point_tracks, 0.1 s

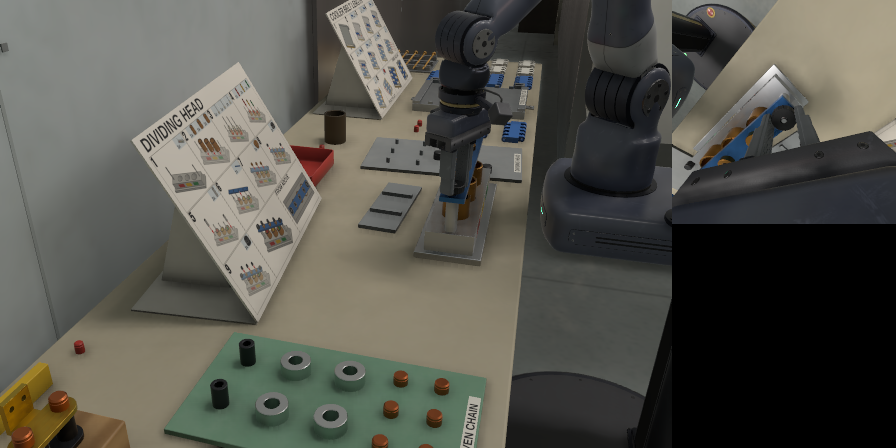R 187 -65 1046, 1 89 46, -68 34 -65, 30. Base. Camera 551, -1 -89 -46
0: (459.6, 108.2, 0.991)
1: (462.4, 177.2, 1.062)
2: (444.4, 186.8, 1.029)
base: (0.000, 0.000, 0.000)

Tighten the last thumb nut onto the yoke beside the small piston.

0: (460.0, 109.0, 0.991)
1: (465.5, 180.9, 1.052)
2: (441.8, 184.4, 1.040)
